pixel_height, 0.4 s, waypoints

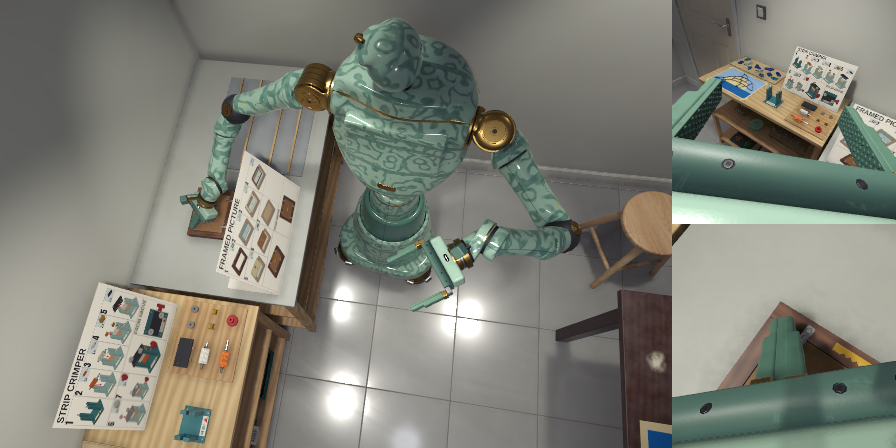R -640 1608 587, -57 71 -42, -60 -1 80, 0. L 76 1050 234, -90 19 -40, -38 14 92, 110. Base. Camera 1659, -7 94 34, 100 7 0

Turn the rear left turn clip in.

R192223061500500500500 L403282609 B500500500
